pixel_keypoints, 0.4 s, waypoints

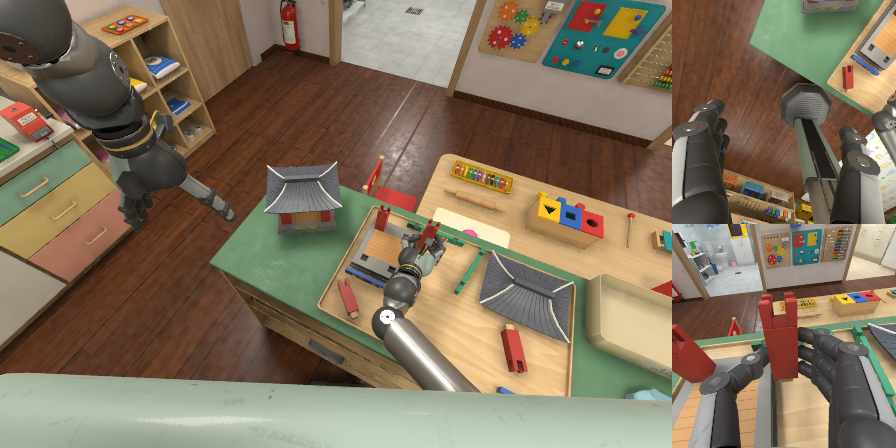R 262 50 844, 48 -48 74, 86 43 -28, 26, tips 0 -23 144, 23 21 146, 0 21 146, -23 21 146. L -255 -19 484, 0 57 82, 100 3 -2, 126, tips 0 76 145, 23 -74 147, 0 -74 147, -23 -74 147. Base. Head 2 55. Camera 832, 0 -57 -82

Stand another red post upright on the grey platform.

R561551549570506528579512534t500525489i500488496m500486496r500485495 L309402501 B500500500
